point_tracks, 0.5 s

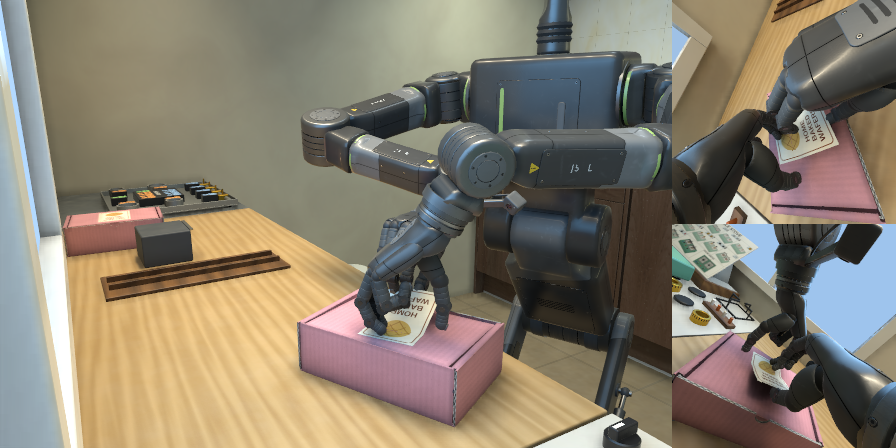R 101 89 741, -29 94 -19, -53 -32 -79, 36, tips 15 21 124, 24 72 125, 6 72 125, -10 40 66, -21 39 60. L 95 123 684, 17 97 19, 94 -10 -32, 62, tips 15 -8 124, 24 -86 125, 7 -84 125, -10 -40 66, -21 -39 60. Base. Camera 1223, -3 -97 -24
0: (430.1, 206.4, 0.764)
1: (416.3, 291.9, 0.763)
2: (399.4, 282.7, 0.719)
3: (0.015, 0.021, 0.124)
4: (0.024, 0.072, 0.125)
5: (0.006, 0.072, 0.125)
6: (-0.010, 0.040, 0.066)
7: (-0.021, 0.039, 0.060)
10: (395.2, 229.1, 0.660)
11: (441.7, 318.4, 0.670)
12: (378.0, 321.3, 0.697)
13: (0.015, -0.008, 0.124)
14: (0.024, -0.086, 0.125)
15: (0.007, -0.084, 0.125)
16: (-0.010, -0.040, 0.066)
17: (-0.021, -0.039, 0.060)
base: (0.000, 0.000, 0.000)

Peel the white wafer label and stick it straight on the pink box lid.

0: (419.1, 193.9, 0.786)
1: (410.4, 277.7, 0.792)
2: (393.2, 269.5, 0.739)
3: (0.015, 0.015, 0.124)
4: (0.024, 0.074, 0.125)
5: (0.006, 0.074, 0.125)
10: (395.3, 234.2, 0.662)
11: (445.2, 322.2, 0.671)
12: (379.3, 326.5, 0.699)
14: (0.024, -0.086, 0.126)
15: (0.006, -0.092, 0.126)
